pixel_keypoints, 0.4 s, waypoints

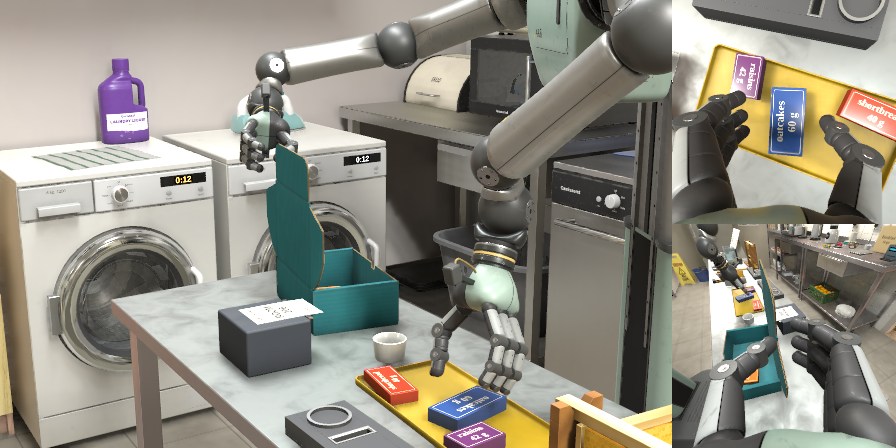R -127 -128 1781, 9 52 -85, -99 -3 -13, 16, tips 0 -17 145, 23 16 146, 0 16 146, -23 16 146. L 177 200 1280, -26 95 -16, -66 -5 75, 85, tips 0 52 145, 23 -51 146, 0 -50 147, -23 -50 147. Base. Camera 584, -1 -97 -25

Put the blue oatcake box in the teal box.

R430356500444398500422397500t500500500i500500500m500500500r500500500 L648595501603714497654731505t500492500i500508500m500507500r500507500 B500500500
